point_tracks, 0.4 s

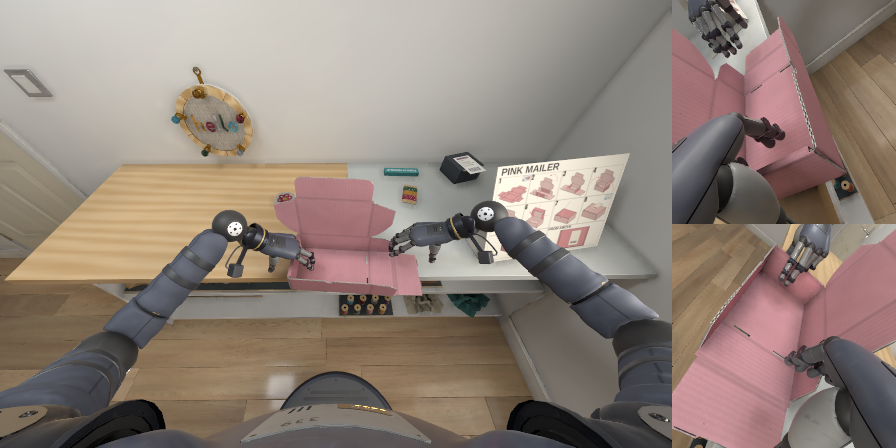R 224 95 659, -14 62 77, -98 -19 -2, 96, tips 15 -13 123, 21 105 124, 4 107 124, -13 108 121, -27 102 104. L -132 127 657, 2 62 79, -99 9 -5, 96, tips 15 12 123, 23 -106 124, 6 -106 126, -10 -41 65, -21 -39 59. Base. Head 0 50. Camera 632, 0 -64 -76
0: (429.8, 231.0, 0.567)
1: (430.1, 258.8, 0.661)
2: (391.7, 251.5, 0.658)
3: (0.015, -0.013, 0.123)
4: (0.021, 0.105, 0.124)
5: (0.004, 0.107, 0.124)
6: (-0.013, 0.108, 0.121)
7: (-0.027, 0.102, 0.104)
10: (281.9, 244.0, 0.563)
11: (270.2, 268.2, 0.654)
12: (309.9, 264.1, 0.660)
13: (0.015, 0.012, 0.123)
14: (0.023, -0.106, 0.124)
15: (0.006, -0.106, 0.126)
16: (-0.010, -0.041, 0.065)
17: (-0.021, -0.039, 0.059)
base: (0.000, 0.000, 0.000)
head: (0.001, 0.873)

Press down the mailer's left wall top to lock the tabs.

0: (429.3, 230.4, 0.568)
1: (429.8, 258.3, 0.662)
2: (391.4, 251.0, 0.660)
4: (0.021, 0.107, 0.124)
7: (-0.028, 0.105, 0.102)
10: (279.0, 232.1, 0.530)
11: (266.2, 260.6, 0.618)
12: (308.1, 256.8, 0.626)
13: (0.015, 0.013, 0.123)
14: (0.023, -0.105, 0.124)
16: (-0.010, -0.040, 0.068)
head: (0.003, 0.872)
